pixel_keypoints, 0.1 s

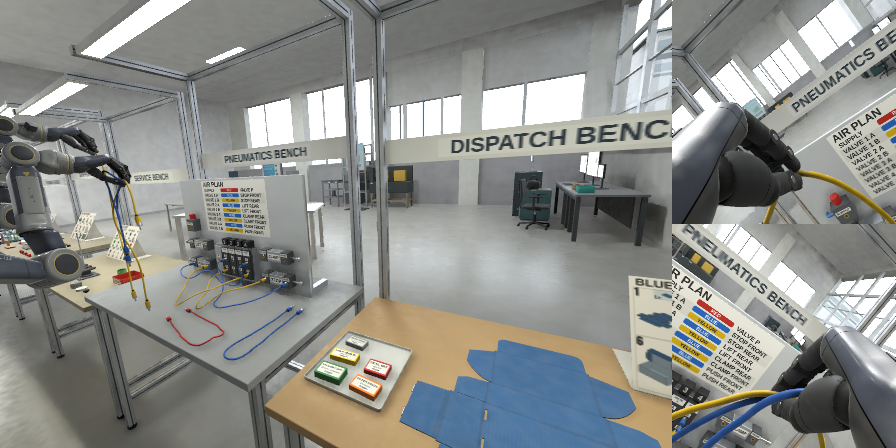R -714 -140 936, 40 60 70, 36 -80 48, 0, tips 11 42 124, 18 54 126, 4 57 124, -13 50 122, -28 51 109. L -985 -294 1132, 40 60 69, -36 80 -48, 0, tips 17 -40 126, 22 -55 127, 4 -54 123, -13 -49 122, -27 -51 109. Base. Camera 1416, -6 -98 -19

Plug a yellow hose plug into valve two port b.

R251395499284441497290431502t507527488i502484493m500494497r500498499 L225353499255393499259388499t502469486i498517493m500503499 B501506500
